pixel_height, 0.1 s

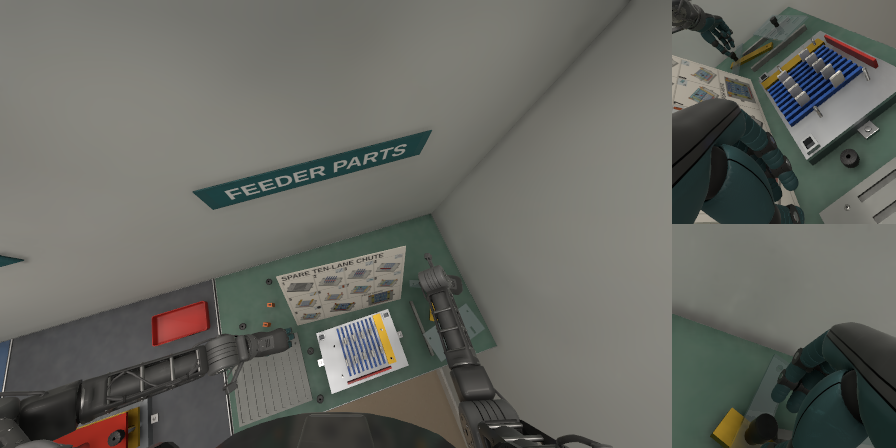R 408 931 110, 0 100 -1, 100 0 -6, 34, tips 15 23 124, 24 72 125, 6 71 125, -10 40 66. L -179 855 -84, 0 100 0, -98 0 -21, 13, tips 15 -33 124, 21 -61 125, 4 -60 125, -13 -61 122. Base. Head 0 69. Camera 992, 0 93 36, 100 0 0

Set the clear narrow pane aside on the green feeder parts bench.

R438283048500500500499t500500501i500500500m500500500r500500500 L280342137500500500499t500500500i500500499m500500500r500500500 B500500500 E500499
